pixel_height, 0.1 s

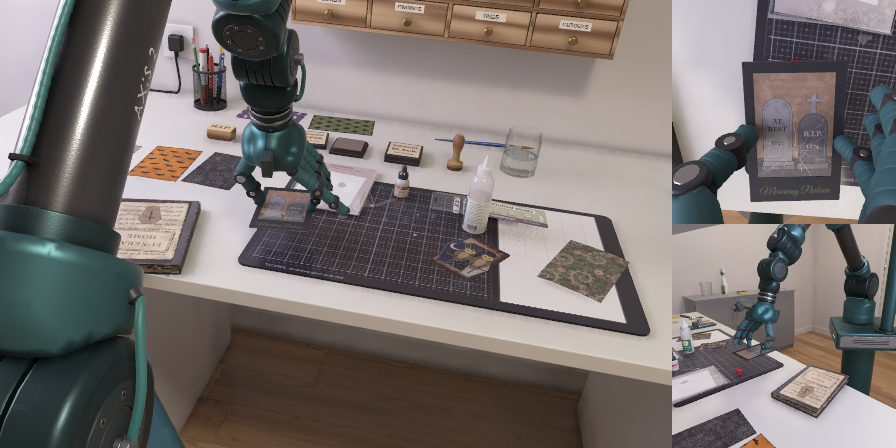R -60 451 874, 6 95 29, 100 -4 -7, 76, tips 0 -31 145, 35 74 147, 12 74 147, -12 52 147, -35 104 128. Camera 536, 3 49 87, 100 -6 0

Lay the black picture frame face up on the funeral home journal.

R244193085499496501485t500509497r500484500l500499501
